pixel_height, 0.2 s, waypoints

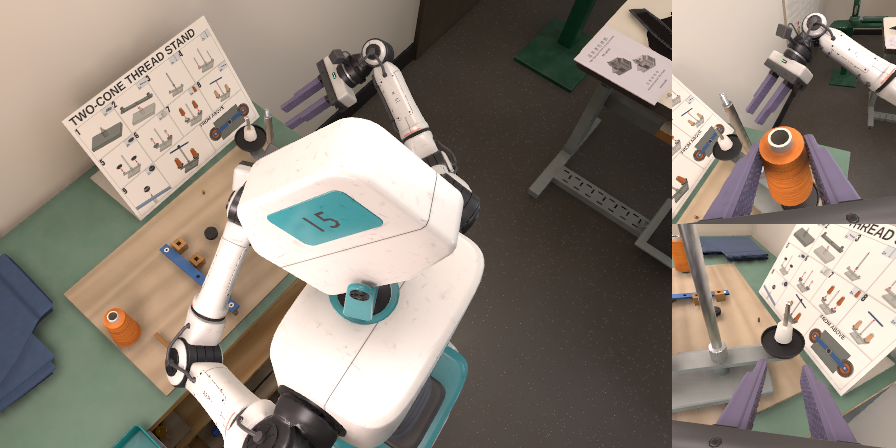R -98 1188 952, -79 57 -22, -27 0 96, 42. L -81 1051 730, 21 58 79, 97 1 -26, 51. Base. Camera 1334, 1 88 48, 100 -1 0

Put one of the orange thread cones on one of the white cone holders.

R289114146500500500500 L295155271501501500487 B500500500
